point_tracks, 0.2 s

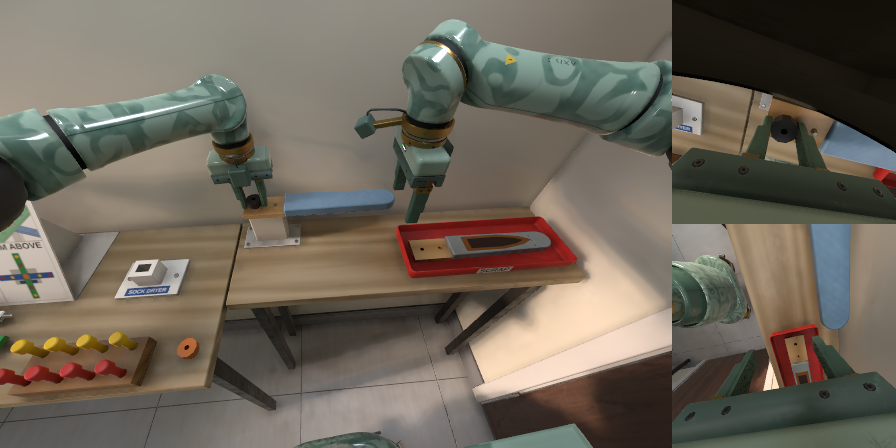R 126 -45 453, 0 67 75, -8 -74 66, 76. L -182 -51 556, 1 66 75, 99 -13 10, 32. Base. Camera 1291, 0 -66 -75
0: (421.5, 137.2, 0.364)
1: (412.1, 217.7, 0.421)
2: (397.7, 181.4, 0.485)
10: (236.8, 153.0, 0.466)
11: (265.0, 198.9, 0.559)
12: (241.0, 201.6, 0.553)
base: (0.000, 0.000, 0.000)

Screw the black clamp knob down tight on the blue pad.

0: (421.6, 137.2, 0.364)
1: (412.2, 217.7, 0.421)
2: (397.8, 181.4, 0.485)
10: (237.4, 152.5, 0.467)
11: (261.8, 201.9, 0.552)
12: (245.6, 197.4, 0.562)
